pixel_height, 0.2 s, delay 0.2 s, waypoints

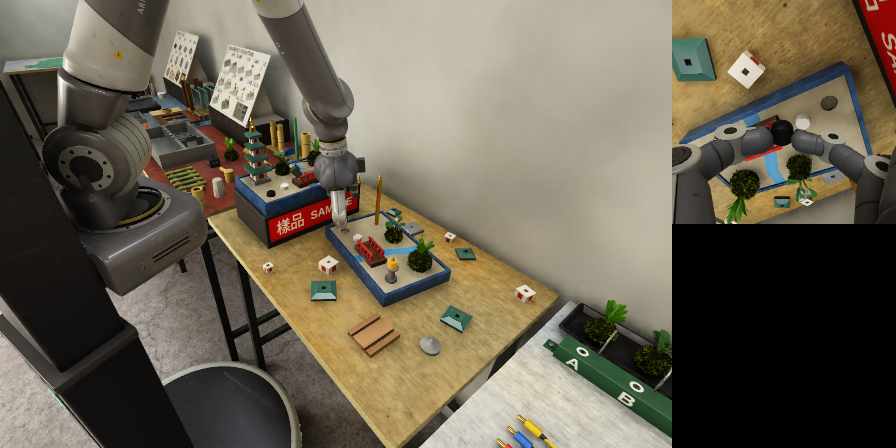R 17 463 706, 12 99 0, 4 0 100, 16, tips 0 -22 158, 30 113 167, 0 17 160, -30 111 167. Base. Camera 581, 0 56 83, 100 0 0

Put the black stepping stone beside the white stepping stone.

R343208122500536500485t500503498i500501500m500496498r500501500 B500500499
